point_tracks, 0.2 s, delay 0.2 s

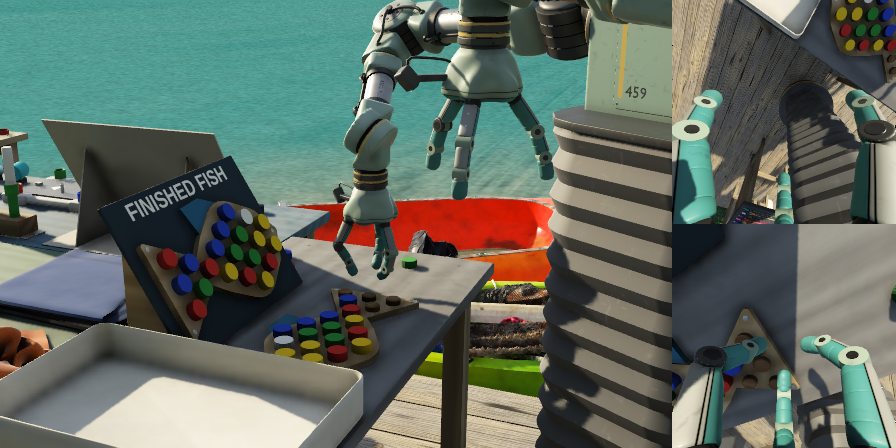R 62 77 1592, 1 95 30, 99 -5 12, 44, tips 0 -30 147, 26 15 146, -26 15 146. L 172 -63 1071, 1 95 30, -58 -23 78, 142, tips 0 82 147, 71 -41 147, -71 -41 147. Base. Camera 601, -1 -95 -30
0: (369.6, 201.5, 1.556)
1: (351.6, 267.1, 1.588)
2: (387.2, 265.1, 1.596)
3: (0.000, -0.030, 0.147)
4: (0.026, 0.015, 0.146)
5: (-0.026, 0.015, 0.146)
10: (481.7, 70.5, 1.036)
11: (433.1, 159.0, 1.134)
12: (529.1, 184.3, 1.008)
13: (0.000, 0.082, 0.147)
14: (0.071, -0.041, 0.147)
15: (-0.071, -0.041, 0.147)
base: (0.000, 0.000, 0.000)

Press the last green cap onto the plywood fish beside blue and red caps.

0: (397.8, 190.7, 1.657)
1: (380.2, 252.5, 1.689)
2: (413.9, 251.0, 1.696)
3: (0.000, -0.030, 0.146)
4: (0.026, 0.015, 0.147)
5: (-0.026, 0.016, 0.146)
10: (481.7, 70.9, 1.035)
11: (433.1, 159.4, 1.134)
12: (529.1, 184.8, 1.008)
base: (0.000, 0.000, 0.001)
